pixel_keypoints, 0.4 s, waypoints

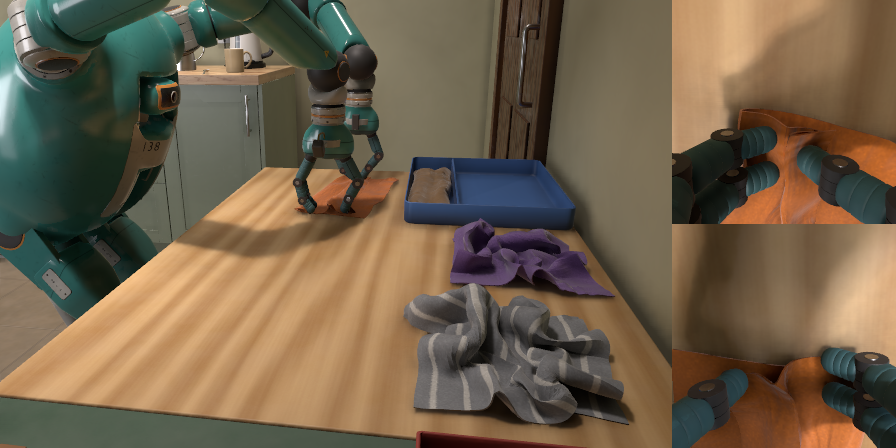R -14 -37 1033, 0 94 33, -99 -6 15, 44, tips 0 -31 146, 12 30 147, -12 31 147. L 45 -113 1255, -1 94 33, 99 7 -15, 10, tips 0 16 143, 12 -12 145, -12 -10 145. Base. Camera 318, -1 -95 -32

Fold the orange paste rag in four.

R490365499507464498475463498t500500499i500500500m500501500 L520337498528419498512418499t500503501i500499501m500499501 B500500500
